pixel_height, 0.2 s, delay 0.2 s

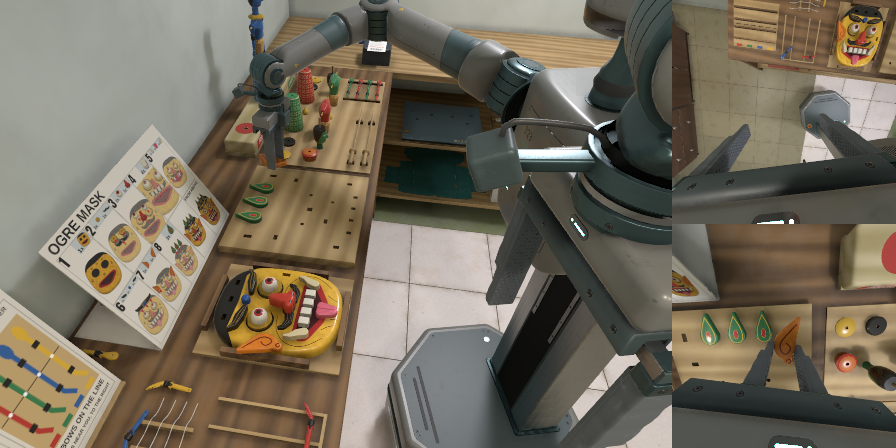R -154 723 1032, -1 100 0, 35 0 94, 37. L 168 326 190, 0 100 0, -11 0 99, 128. Base. Camera 795, 1 68 73, 100 -2 0

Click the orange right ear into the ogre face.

R277176095500500499490 L533361469500500500500 B500500500
